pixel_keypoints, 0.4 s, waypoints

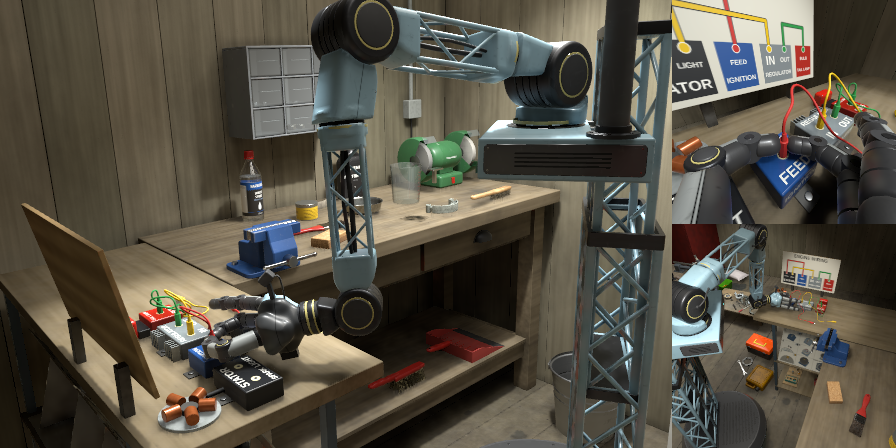R -227 206 1060, -96 23 13, 7 -25 97, 5, tips 0 -16 157, 30 99 175, 0 13 159, -30 107 171. Base. Camera 510, -4 -97 -25

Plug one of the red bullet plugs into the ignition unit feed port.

R436649500371674502374667497t500516490i500497501m500473482r500500500
